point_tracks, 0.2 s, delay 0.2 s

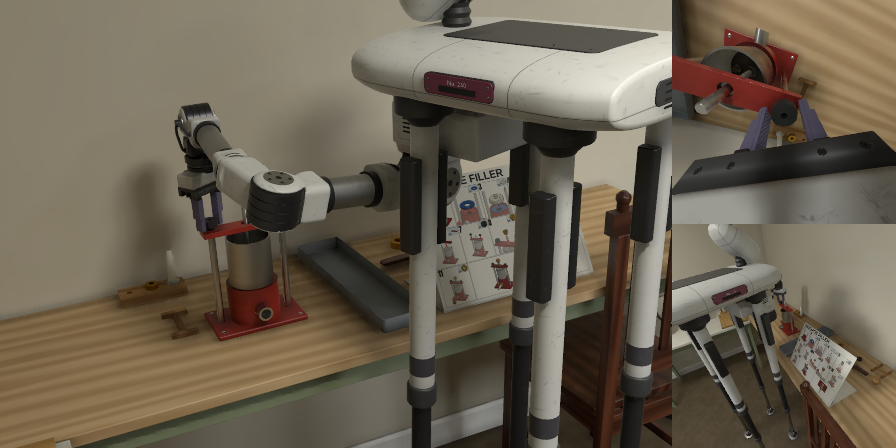R -271 -4 1735, 5 93 37, -58 34 -75, 41. Base. Camera 894, -5 -92 -38
0: (201.9, 167.6, 1.690)
1: (218.1, 216.3, 1.758)
2: (198.5, 225.8, 1.712)
base: (0.000, 0.000, 0.000)

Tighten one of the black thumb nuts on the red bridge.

0: (202.3, 167.8, 1.689)
1: (206.4, 216.3, 1.761)
2: (210.5, 226.2, 1.707)
